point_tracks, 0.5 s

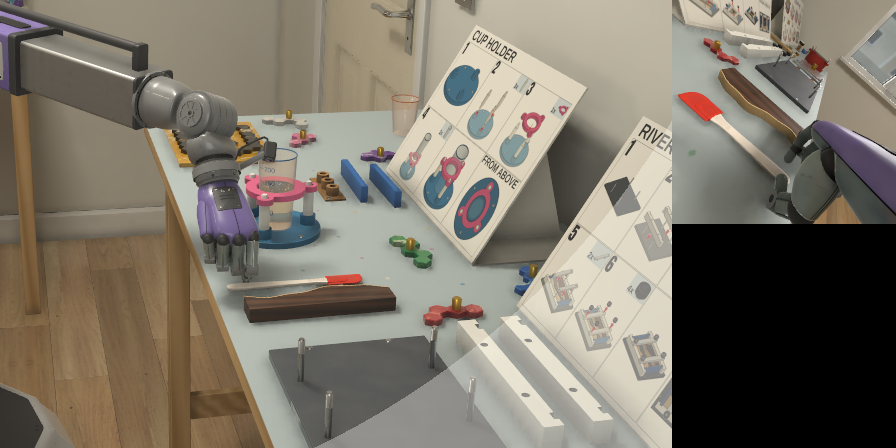R -130 77 1531, -1 92 38, 33 36 -87, 2, tips 18 31 104, 18 64 105, 7 33 72, -7 29 65, -17 31 57. Base. Camera 659, 4 -93 -37
0: (238.3, 197.6, 1.485)
1: (238.0, 276.2, 1.541)
2: (242.3, 282.9, 1.521)
3: (0.018, 0.031, 0.104)
4: (0.018, 0.064, 0.105)
5: (0.007, 0.033, 0.072)
6: (-0.007, 0.029, 0.065)
7: (-0.017, 0.031, 0.057)
base: (0.000, 0.000, 0.000)

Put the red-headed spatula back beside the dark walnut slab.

0: (220.3, 134.0, 1.475)
1: (220.1, 214.2, 1.535)
2: (225.3, 222.5, 1.507)
3: (0.018, 0.026, 0.104)
4: (0.018, 0.070, 0.105)
5: (0.006, 0.036, 0.085)
6: (-0.008, 0.031, 0.076)
7: (-0.018, 0.032, 0.070)
